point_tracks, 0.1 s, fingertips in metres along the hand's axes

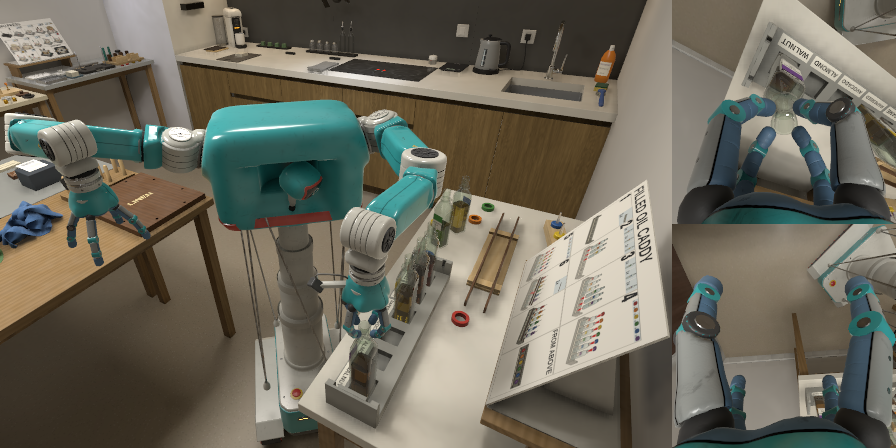R -475 30 830, 2 82 57, 98 -11 13, 126, tips 0 -73 123, 72 0 123, 0 72 123, -72 0 123. L 54 189 736, 2 82 57, -72 -39 58, 28, tips 0 20 122, 19 0 123, 0 -21 122, -20 0 123. Base. Camera 1627, -2 -82 -57
0: (86.9, 187.6, 0.762)
1: (71.1, 241.7, 0.821)
2: (145.0, 233.5, 0.839)
3 thumb: (0.000, -0.073, 0.123)
4 index: (0.072, 0.000, 0.123)
5 middle: (0.000, 0.072, 0.123)
6 ring: (-0.072, 0.000, 0.123)
10: (365.6, 276.7, 0.668)
11: (354.3, 318.1, 0.750)
12: (373.8, 331.8, 0.722)
13 thumb: (0.000, 0.020, 0.122)
14 index: (0.019, 0.000, 0.123)
15 middle: (0.000, -0.021, 0.122)
16 ring: (-0.020, 0.000, 0.123)
base: (0.000, 0.000, 0.000)

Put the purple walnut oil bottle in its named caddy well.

0: (86.9, 187.4, 0.762)
1: (71.1, 241.6, 0.821)
2: (145.0, 233.4, 0.840)
10: (367.5, 259.0, 0.652)
11: (351.0, 300.1, 0.741)
12: (381.0, 320.4, 0.700)
13 thumb: (0.000, 0.032, 0.123)
14 index: (0.034, 0.000, 0.122)
15 middle: (0.000, -0.033, 0.123)
16 ring: (-0.033, 0.000, 0.123)
